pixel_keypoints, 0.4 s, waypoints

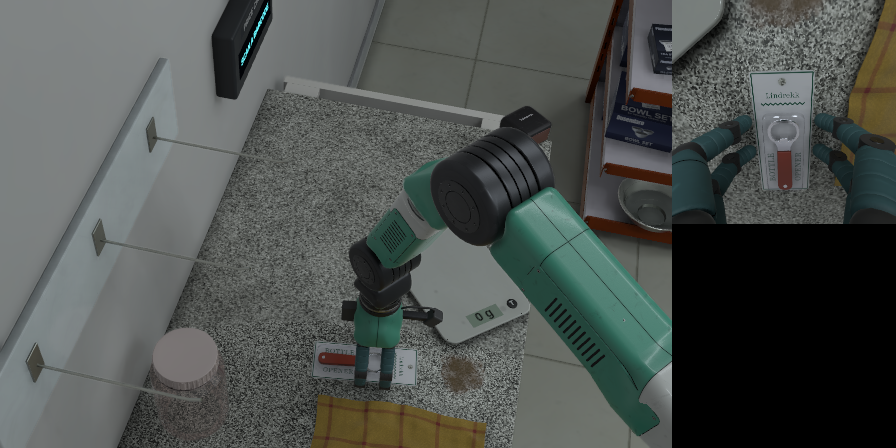R 57 204 1492, -3 64 77, -8 76 -64, 64, tips 18 -40 146, 18 40 146, -18 40 146, -18 -40 146. Camera 2091, 3 -64 -76

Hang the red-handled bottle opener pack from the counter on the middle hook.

R541635503538665504535739502t500500500i500500500m500500500r500500500
